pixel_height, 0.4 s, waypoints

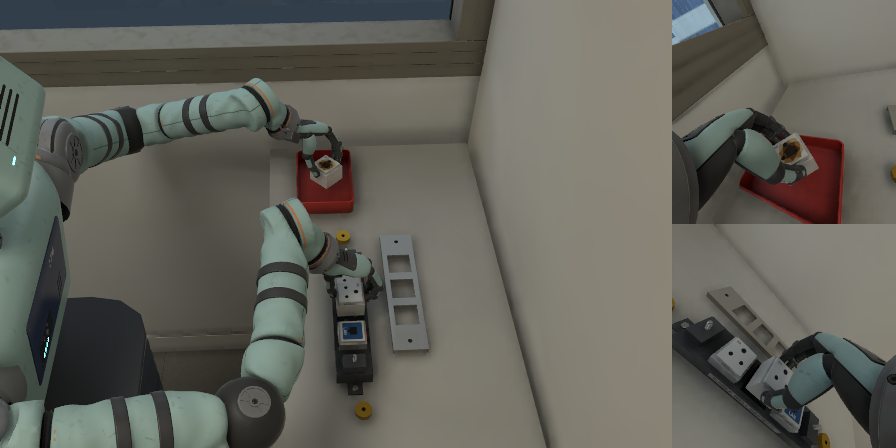R 32 940 701, 0 100 0, 100 0 5, 40, tips 13 10 104, 18 63 105, 3 64 105. L -14 935 1000, 27 93 -25, -68 0 -74, 40, tips 13 -13 104, 19 -65 105, 3 -66 105. Base. Camera 1011, 0 74 67, 100 -1 0

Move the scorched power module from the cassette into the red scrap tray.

R351292067497503500485t501518497i499489498m501493499 L325166070500500500486t501484497i499510498m501506499 B500500500
